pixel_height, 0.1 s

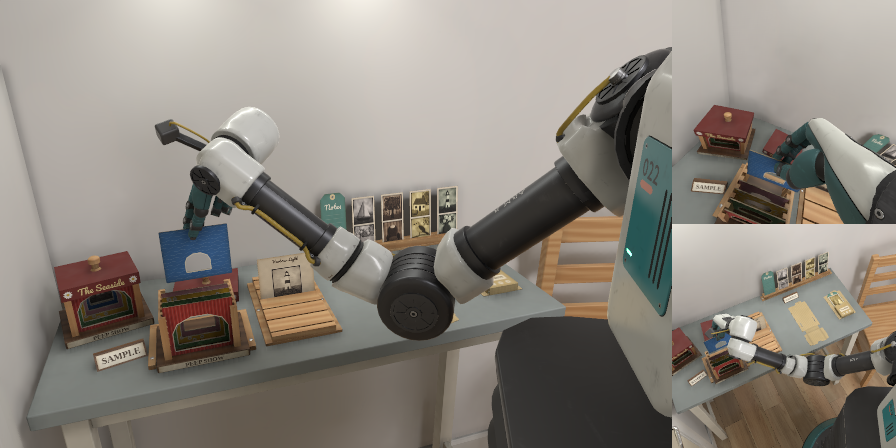R -240 319 772, -38 92 -5, -27 -6 96, 0, tips 15 40 124, 24 51 125, 6 52 125, -10 42 56, -22 42 51. Base. Camera 526, -1 38 93, 100 2 0

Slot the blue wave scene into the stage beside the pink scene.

R188230204500500501500t501515494i498492497m500493496r500500501l501500500 B500500500
